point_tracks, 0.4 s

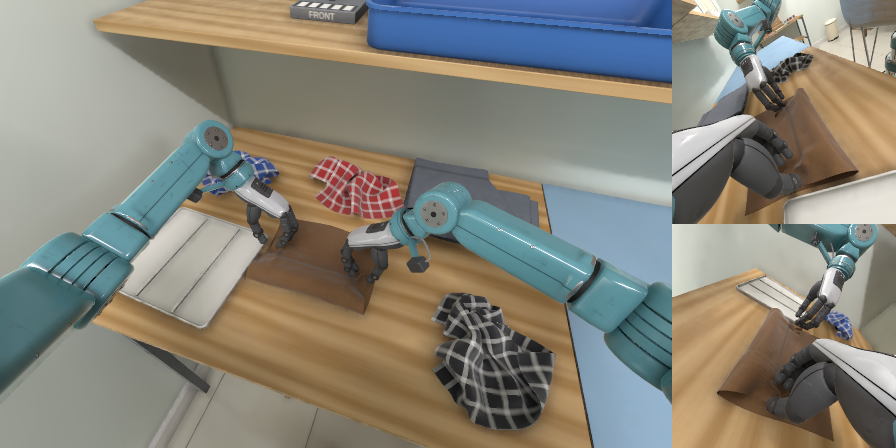R 52 98 602, -6 78 62, -86 -36 37, 22, tips 15 28 124, 21 65 125, 4 65 125. L -134 32 635, -6 78 62, -99 -10 3, 23, tips 15 -28 124, 22 -66 125, 4 -66 125. Base. Head 9 49. Camera 1323, 0 -66 -75
0: (368.7, 225.4, 0.528)
1: (370.5, 276.8, 0.594)
2: (351.5, 267.9, 0.610)
3: (0.015, 0.028, 0.124)
4: (0.021, 0.065, 0.125)
5: (0.004, 0.065, 0.125)
10: (266.9, 189.8, 0.561)
11: (261.3, 237.2, 0.636)
12: (281.5, 239.4, 0.634)
13: (0.015, -0.028, 0.124)
14: (0.022, -0.066, 0.125)
15: (0.004, -0.066, 0.125)
base: (0.000, 0.000, 0.000)
head: (0.151, 0.851)

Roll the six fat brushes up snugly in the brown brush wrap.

0: (366.2, 221.4, 0.504)
1: (379.4, 277.9, 0.568)
2: (340.4, 256.5, 0.603)
3: (0.015, 0.003, 0.124)
4: (0.021, 0.090, 0.125)
5: (0.004, 0.090, 0.125)
10: (262.6, 189.6, 0.541)
11: (248.6, 235.8, 0.622)
12: (292.0, 237.4, 0.622)
13: (0.015, -0.002, 0.125)
14: (0.022, -0.091, 0.125)
15: (0.004, -0.091, 0.125)
